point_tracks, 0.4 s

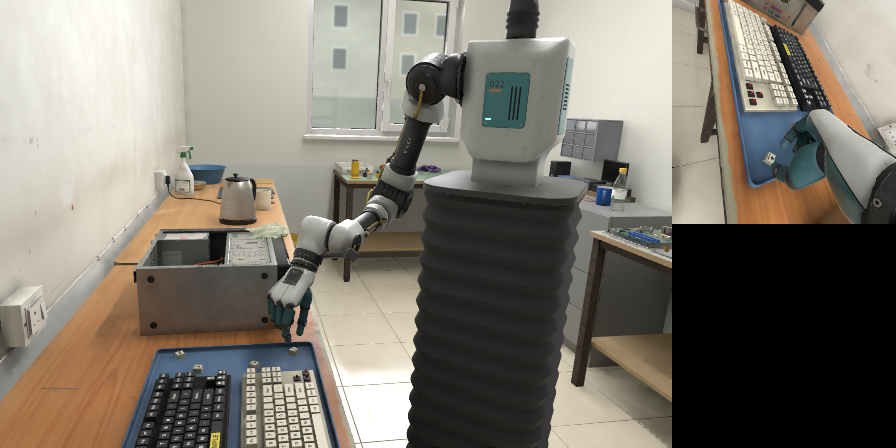R -89 233 1065, -3 97 23, -52 19 -83, 14, tips 15 26 124, 15 67 125, 7 44 74, -10 40 66, -21 39 60. Base. Camera 529, 3 -97 -24
0: (293.5, 279.2, 1.037)
1: (297.6, 329.8, 1.079)
2: (288.2, 335.7, 1.051)
3: (0.015, 0.026, 0.124)
4: (0.015, 0.067, 0.125)
5: (0.007, 0.044, 0.074)
6: (-0.010, 0.040, 0.066)
7: (-0.021, 0.039, 0.060)
base: (0.000, 0.000, 0.000)

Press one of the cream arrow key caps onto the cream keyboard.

0: (293.3, 281.2, 1.038)
1: (297.5, 331.5, 1.081)
2: (287.8, 337.5, 1.052)
4: (0.016, 0.067, 0.126)
5: (0.006, 0.044, 0.074)
7: (-0.021, 0.039, 0.059)
